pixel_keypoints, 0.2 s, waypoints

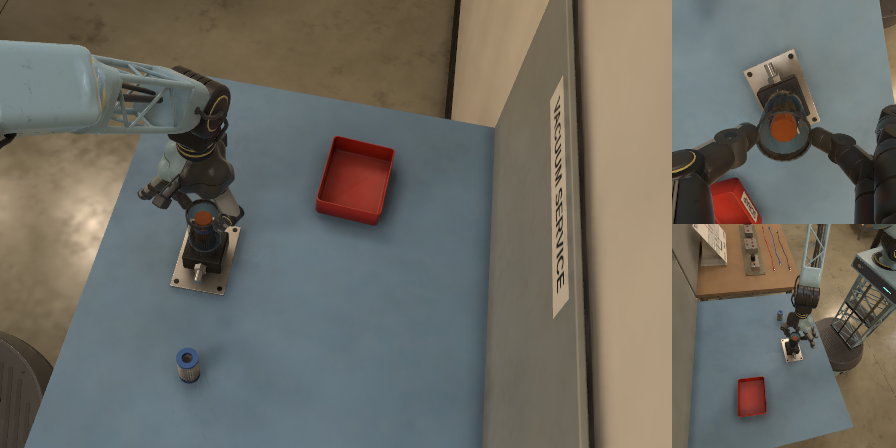R -229 -22 1301, -10 54 84, -83 -51 23, 50, tips 0 -38 175, 30 103 173, 0 36 178, -30 96 176. Camera 2078, 10 -54 -84

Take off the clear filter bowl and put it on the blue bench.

R362416498382483504351473492t500525493i500506496m500463487r500500500
